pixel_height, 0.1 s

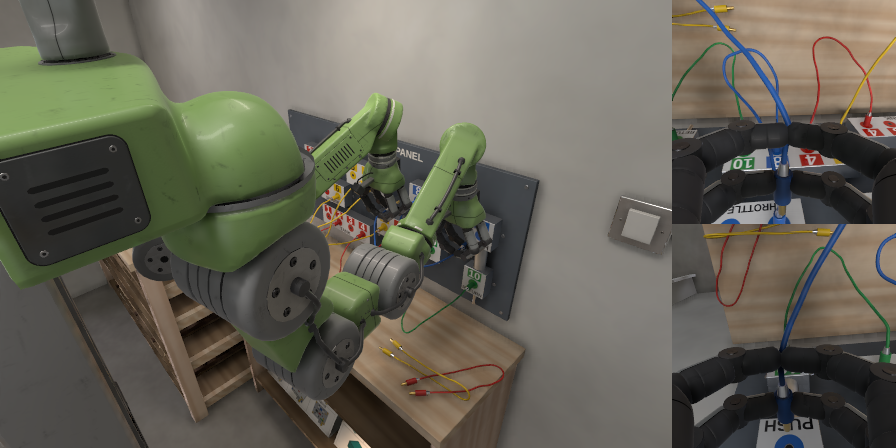R 242 523 732, 10 99 7, -61 1 80, 0, tips 19 -8 130, 18 6 130, -18 11 132, -18 -11 132. L 90 479 837, 6 98 19, -65 -10 75, 0, tips 19 7 130, 18 -4 130, -18 -11 130, -18 11 130. Base. Camera 805, -3 51 86, 100 6 0

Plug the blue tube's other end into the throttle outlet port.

R461252277505499493500t500509495i500487492m500480488r500520488 L384213326500500500501t500490493i500514490m500514492r500486492 B500500500
